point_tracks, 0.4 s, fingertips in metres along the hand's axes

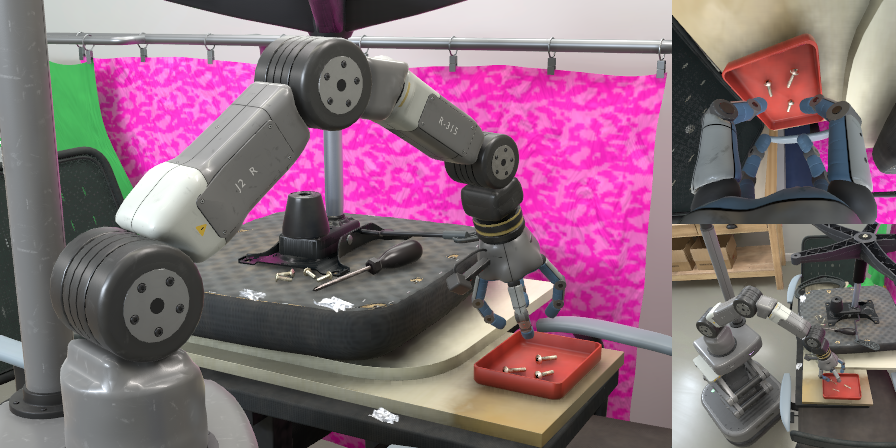R 239 115 1288, 31 83 46, 7 -50 86, 52, tips 0 -33 123, 31 0 123, 0 32 123, -32 0 123. Camera 533, -2 -97 -24
0: (501.9, 235.0, 1.233)
1: (526.3, 330.1, 1.257)
2: (521.2, 297.6, 1.319)
3 thumb: (0.000, -0.033, 0.123)
4 index: (0.031, 0.000, 0.123)
5 middle: (0.000, 0.032, 0.123)
6 ring: (-0.032, 0.000, 0.123)

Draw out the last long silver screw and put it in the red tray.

0: (490.3, 190.7, 1.206)
1: (515.8, 291.9, 1.224)
2: (510.3, 254.9, 1.297)
3 thumb: (0.000, -0.039, 0.123)
4 index: (0.040, 0.000, 0.123)
5 middle: (0.000, 0.039, 0.123)
6 ring: (-0.039, 0.000, 0.123)
